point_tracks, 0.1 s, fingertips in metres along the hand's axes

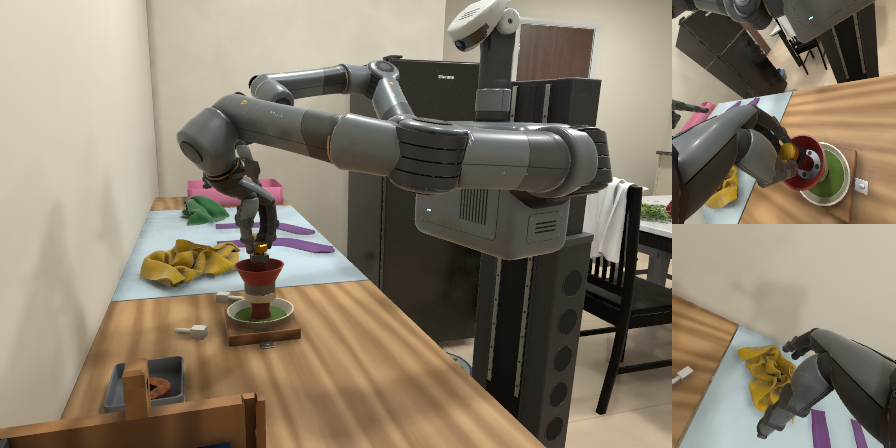R -247 -98 1168, -1 98 22, -100 -1 1, 96, tips 17 -13 122, 29 107 123, 6 107 125, -13 41 66. L -147 35 900, -2 97 23, -46 20 -86, 24, tips 19 -28 123, 26 -71 125, 6 -67 124, -14 -43 56. Base. Camera 1204, 1 -98 -22
0: (229.4, 131.0, 1.141)
1: (255.8, 182.2, 1.167)
2: (207.4, 181.9, 1.168)
3 thumb: (0.017, -0.013, 0.122)
4 index: (0.029, 0.107, 0.123)
5 middle: (0.006, 0.107, 0.125)
6 ring: (-0.013, 0.041, 0.066)
10: (254.3, 177.3, 0.872)
11: (248.0, 244.8, 0.881)
12: (262.4, 239.3, 0.919)
13 thumb: (0.019, -0.028, 0.123)
14 index: (0.026, -0.071, 0.125)
15 middle: (0.006, -0.067, 0.124)
16 ring: (-0.014, -0.043, 0.056)
base: (0.000, 0.000, 0.000)

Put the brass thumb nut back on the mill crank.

0: (229.6, 130.8, 1.141)
1: (255.8, 182.0, 1.167)
2: (207.5, 181.7, 1.168)
3 thumb: (0.017, -0.014, 0.122)
4 index: (0.029, 0.107, 0.124)
10: (253.9, 176.6, 0.871)
11: (252.6, 245.2, 0.874)
12: (257.9, 238.1, 0.922)
13 thumb: (0.019, -0.023, 0.123)
14 index: (0.026, -0.074, 0.125)
15 middle: (0.006, -0.070, 0.124)
16 ring: (-0.014, -0.042, 0.058)
base: (0.000, 0.000, -0.001)
